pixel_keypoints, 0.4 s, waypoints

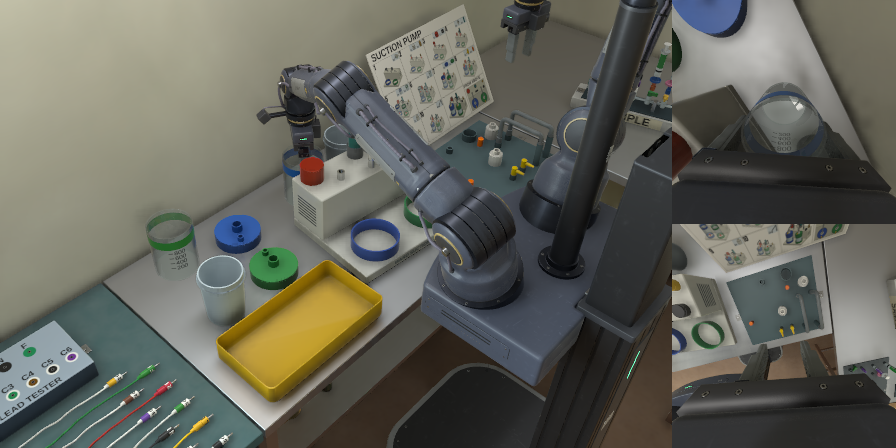R 434 -405 1652, 0 75 66, 81 -39 44, 46. L -82 -151 1701, 0 75 66, -14 -65 74, 100. Base. Camera 1121, 0 -75 -66

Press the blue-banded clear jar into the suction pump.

R690172500 L462264440462314442465353444 B500500500
